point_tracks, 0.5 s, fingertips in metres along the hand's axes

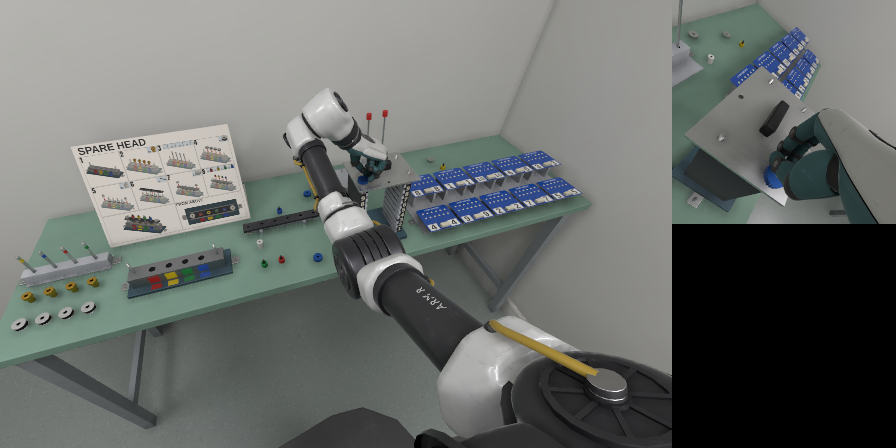R 74 -121 773, 1 69 72, 92 -29 27, 0, tips 27 54 117, 22 58 125, 5 57 124, -10 43 56, -22 41 51. Base. Head -28 45. Camera 713, 0 -70 -72
0: (367.6, 132.1, 0.686)
1: (360.8, 176.1, 0.770)
2: (367.8, 174.2, 0.776)
3 thumb: (0.027, 0.054, 0.117)
4 index: (0.022, 0.058, 0.125)
5 middle: (0.005, 0.057, 0.124)
6 ring: (-0.010, 0.043, 0.056)
7 little: (-0.022, 0.041, 0.051)
base: (0.000, 0.000, 0.000)
head: (-0.487, 0.786)

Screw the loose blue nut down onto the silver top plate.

0: (365.4, 133.6, 0.687)
1: (358.4, 177.2, 0.771)
2: (365.9, 176.0, 0.775)
3 thumb: (0.020, 0.068, 0.109)
4 index: (0.020, 0.038, 0.116)
5 middle: (0.005, 0.041, 0.116)
6 ring: (-0.010, 0.043, 0.055)
7 little: (-0.021, 0.041, 0.051)
